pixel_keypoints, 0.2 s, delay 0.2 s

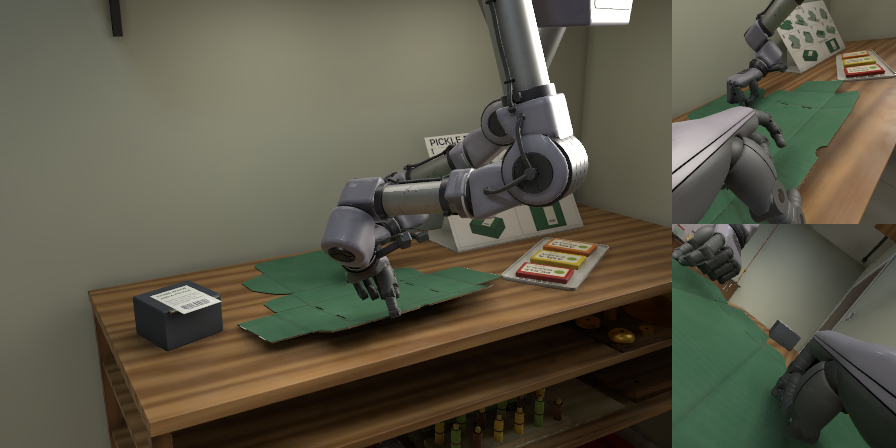R 28 117 1479, -40 91 -7, -69 -35 -63, 0, tips 21 44 80, 20 44 123, 5 44 74, -11 40 66, -27 37 60. L 107 149 1226, 40 86 30, 3 32 -95, 35, tips 16 -11 111, 24 -77 110, 5 -44 74, -11 -40 66, -27 -38 60. Base. Camera 525, -3 -96 -27

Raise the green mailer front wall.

R537510498519588498513584498t500501500i500500499m500500500r500500500l500500500 L521512523547602529544588519t496488494i501501500m500500500r500500500l500500500 B500500500
